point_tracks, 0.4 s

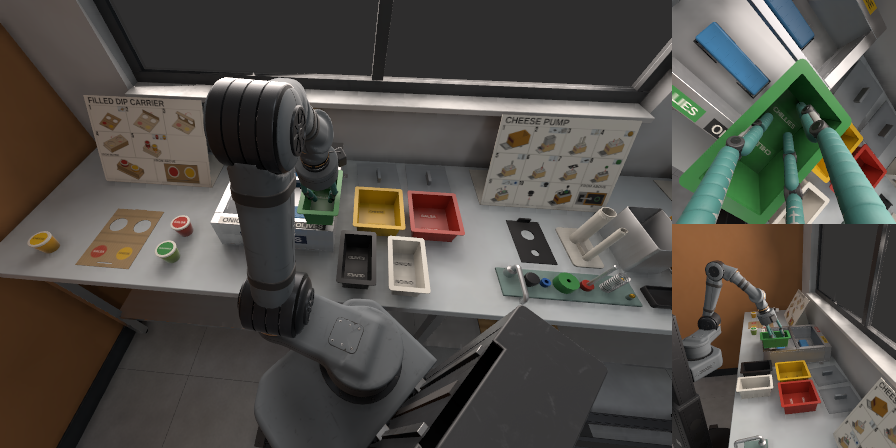R -39 -86 807, 4 29 96, 8 -95 29, 54. Base. Head -42 52. Camera 740, 0 -62 -79
0: (317.8, 174.7, 0.693)
1: (320.5, 205.5, 0.797)
2: (322.9, 182.1, 0.818)
base: (0.000, 0.000, 0.000)
head: (-0.734, 0.903)

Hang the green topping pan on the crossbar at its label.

0: (284.7, 165.2, 0.717)
1: (291.1, 196.7, 0.821)
2: (294.3, 173.4, 0.843)
head: (-0.736, 0.904)
